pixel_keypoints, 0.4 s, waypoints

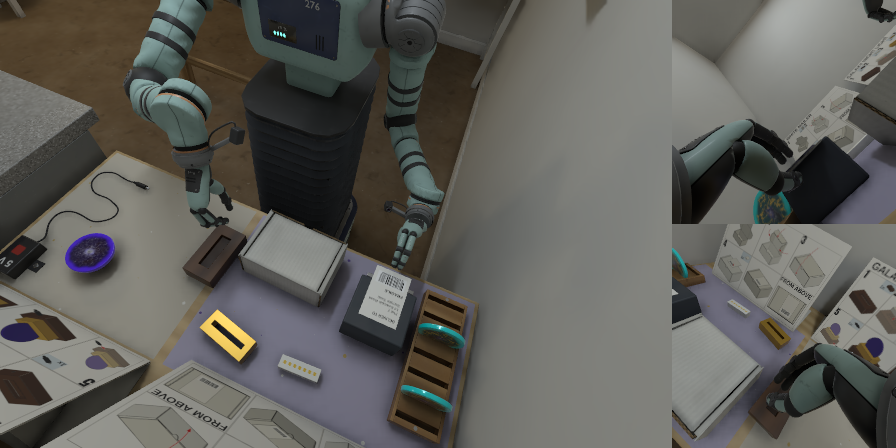R -214 -21 651, 28 40 88, -32 90 -30, 14, tips 13 26 104, 18 52 105, 3 53 105. L 129 82 714, -39 92 -8, 9 12 99, 21, tips 13 -23 105, 18 -56 106, 4 -57 105. Base. Camera 704, 10 -54 -84

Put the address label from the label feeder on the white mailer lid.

R348435500394469501385496498t500500500i500500500m500500500 L580480500558557496560557505t500500500i500500500m500500500 B500500500
